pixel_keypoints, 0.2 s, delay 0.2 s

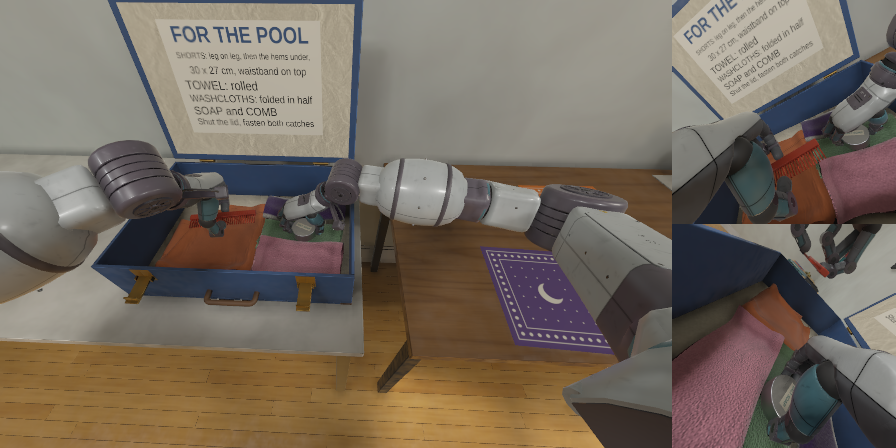R -100 15 768, -2 50 87, -99 -13 5, 68, tips 21 13 153, 29 101 154, 6 102 154. L -267 -10 587, 0 64 77, 14 76 -63, 17, tips 24 -32 133, 26 -83 135, 9 -56 81. Base. Head -17 49. Camera 632, 0 -66 -75

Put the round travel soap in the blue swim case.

R463475503479508503455504502t500519498i499488499m501494499 L366435500386499504388486496t500499499i500504499m500500500 B500500500
